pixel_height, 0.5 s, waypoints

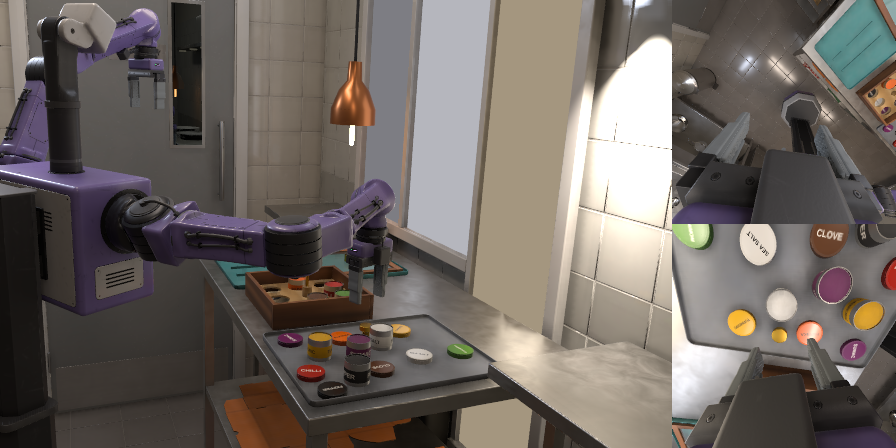R 88 453 1306, 0 100 1, -73 1 -68, 64. L -528 89 1800, 0 100 0, 82 0 -57, 94. Base. Camera 561, 1 22 97, 100 -4 0

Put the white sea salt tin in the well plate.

R382313077498500500500 L146103472 B500500500
